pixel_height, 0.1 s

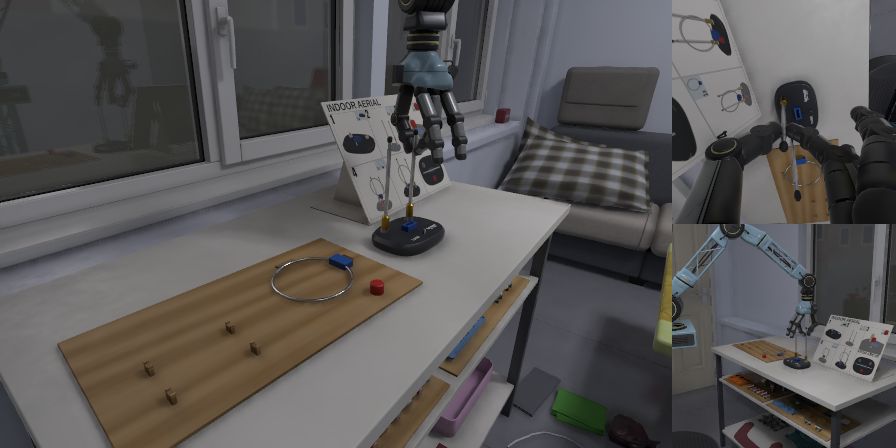R 163 157 818, 0 100 0, 53 0 -85, 2, tips 0 -14 175, 30 95 176, 0 11 177, -30 95 176. Camera 352, 0 38 92, 100 0 0

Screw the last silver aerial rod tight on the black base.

R414142196501492500498t500510495i500500500m500483492r500500500
